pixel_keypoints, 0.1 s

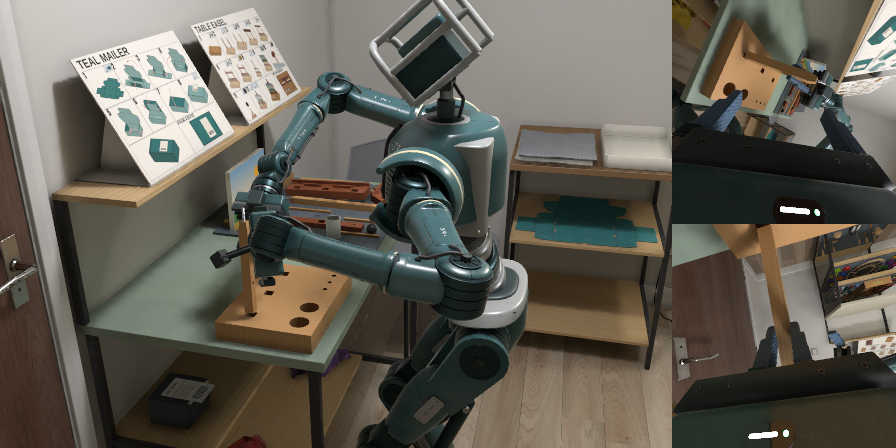R -185 46 1497, -23 84 -49, 95 10 -28, 19. L -140 48 1329, -19 13 97, -12 -99 10, 110. Base. Camera 835, -3 -92 -39

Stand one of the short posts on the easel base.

R427462502407532500416534504 L431527500421486500429588500
